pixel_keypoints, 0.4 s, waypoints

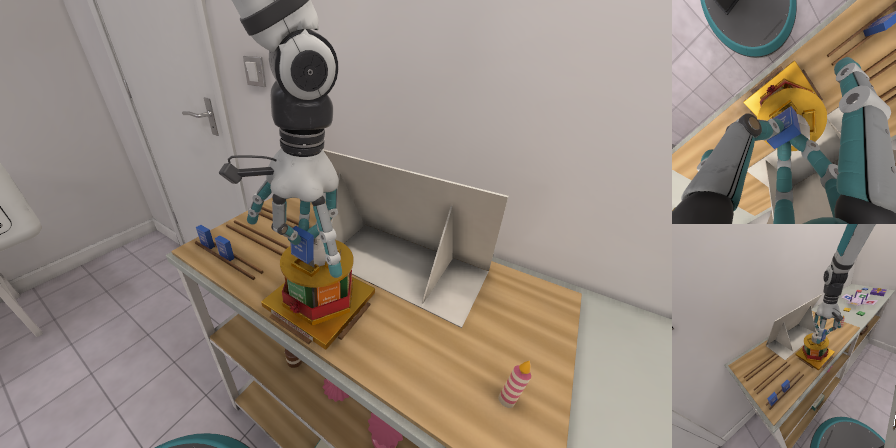R -56 14 502, -7 79 61, 61 -44 65, 14, tips 0 -14 146, 89 -29 145, 9 13 146, -9 13 146, -95 -31 143. Base. Camera 497, -2 -83 -55

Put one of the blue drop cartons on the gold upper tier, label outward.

R466423515461522522469514503t500509495i500500500m499492496r500493497l500500500 B500500500
